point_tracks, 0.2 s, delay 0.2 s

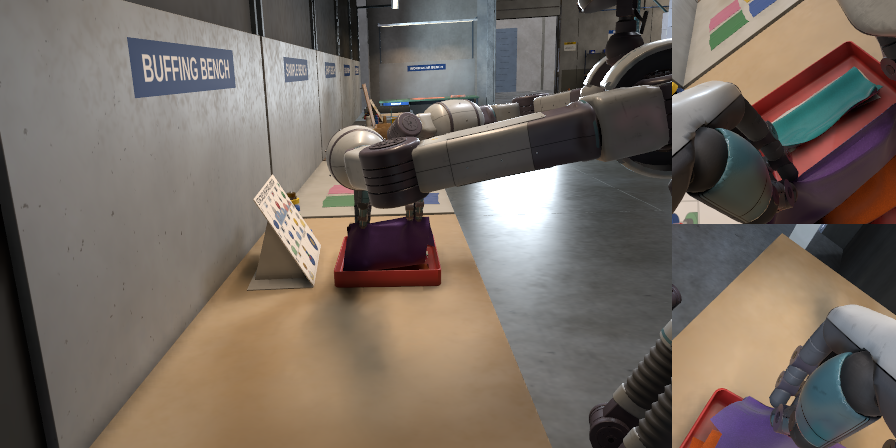R 223 -28 1679, 6 97 25, -9 25 -96, 0, tips 22 51 151, 30 69 154, 6 67 153. L 78 -7 1697, 5 97 24, -10 24 -96, 0, tips 21 -52 152, 30 -70 154, 6 -67 152. Base. Camera 586, -5 -97 -24
0: (413.1, 170.5, 1.649)
1: (414.4, 212.0, 1.688)
2: (414.6, 213.7, 1.669)
3: (0.022, 0.051, 0.151)
4: (0.030, 0.069, 0.154)
5: (0.006, 0.067, 0.153)
10: (360.9, 178.7, 1.668)
11: (362.2, 221.3, 1.688)
12: (362.6, 219.6, 1.707)
13: (0.021, -0.052, 0.152)
14: (0.030, -0.070, 0.154)
15: (0.006, -0.067, 0.152)
base: (0.000, 0.000, 0.000)

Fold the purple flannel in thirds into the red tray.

0: (413.9, 175.7, 1.643)
1: (415.1, 217.2, 1.683)
2: (415.4, 218.9, 1.663)
3: (0.024, 0.064, 0.147)
4: (0.029, 0.059, 0.151)
5: (0.006, 0.065, 0.152)
10: (361.8, 184.3, 1.664)
11: (363.2, 227.0, 1.683)
12: (363.5, 225.2, 1.703)
13: (0.023, -0.064, 0.147)
14: (0.029, -0.061, 0.151)
15: (0.006, -0.066, 0.152)
